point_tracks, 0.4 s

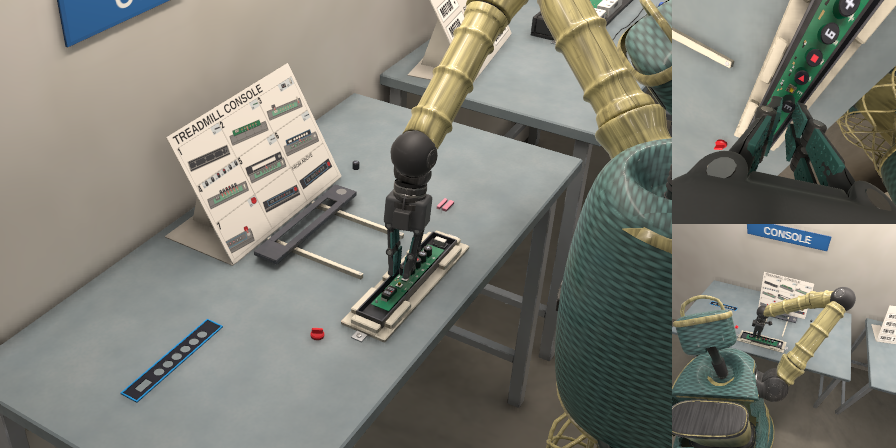R 131 80 1797, -7 91 40, 94 20 -29, 16. Base. Camera 1171, 0 -82 -57
0: (407.1, 207.3, 1.750)
1: (392.4, 261.5, 1.803)
2: (410.1, 265.3, 1.792)
base: (0.000, 0.000, 0.000)

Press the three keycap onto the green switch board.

0: (408.7, 209.7, 1.762)
1: (397.9, 264.3, 1.813)
2: (407.6, 266.4, 1.807)
